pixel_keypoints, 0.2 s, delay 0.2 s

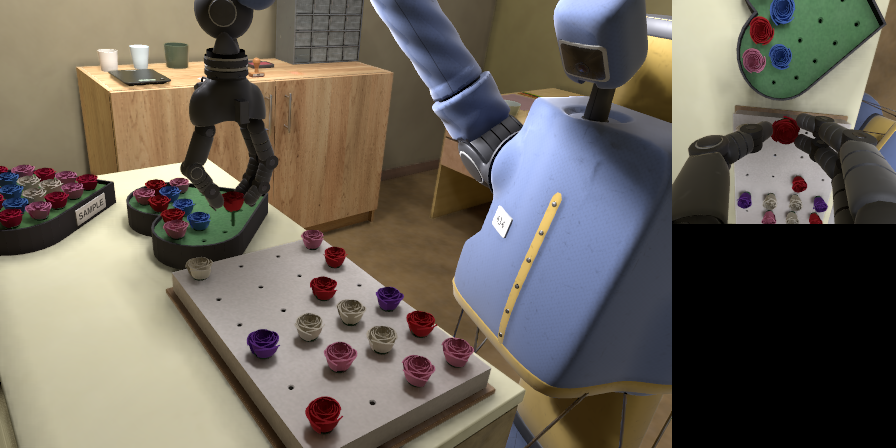R -162 -48 820, -5 89 45, 79 -23 56, 28, tips 0 -26 176, 15 25 178, -15 25 178. Base. Camera 1256, 8 -89 -44

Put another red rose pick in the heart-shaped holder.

R362339536357452539376446529t500508498i500494498m500495498 B500500500
